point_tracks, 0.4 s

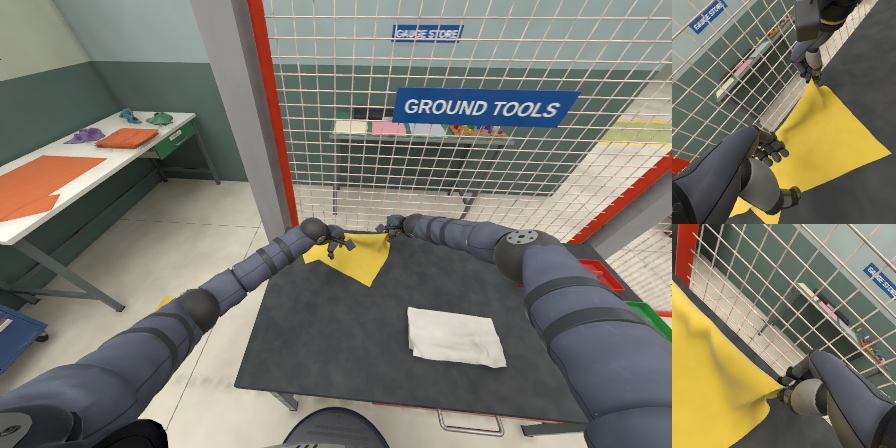R 212 47 884, -1 63 78, -10 -78 62, 0, tips 14 50 122, 23 54 127, 3 45 124, -12 47 122, -28 49 109. L -1 92 794, 1 70 71, -44 65 -63, 44, tips 15 -17 125, 21 -76 126, 4 -76 125, -13 -77 121, -27 -79 109. Base. Head 5 45. Camera 1578, 0 -71 -71
0: (395.4, 215.1, 0.790)
1: (389.5, 237.0, 0.877)
2: (388.2, 232.9, 0.890)
3: (0.014, 0.050, 0.122)
4: (0.023, 0.054, 0.127)
5: (0.003, 0.045, 0.124)
6: (-0.012, 0.047, 0.122)
7: (-0.028, 0.049, 0.109)
10: (334.3, 225.7, 0.708)
11: (330.7, 255.7, 0.774)
12: (338.6, 242.7, 0.814)
13: (0.015, -0.017, 0.125)
14: (0.021, -0.076, 0.126)
15: (0.004, -0.076, 0.125)
16: (-0.013, -0.077, 0.121)
17: (-0.027, -0.079, 0.109)
base: (0.000, 0.000, 0.000)
head: (0.086, 0.786)

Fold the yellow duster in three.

0: (395.4, 215.1, 0.789)
1: (389.5, 237.0, 0.877)
2: (388.2, 232.9, 0.889)
3: (0.019, 0.078, 0.106)
4: (0.019, 0.032, 0.116)
5: (0.005, 0.038, 0.120)
6: (-0.012, 0.048, 0.122)
7: (-0.028, 0.050, 0.109)
10: (351.7, 238.1, 0.697)
11: (346.2, 267.6, 0.762)
12: (354.0, 254.1, 0.802)
14: (0.021, -0.076, 0.125)
16: (-0.013, -0.076, 0.121)
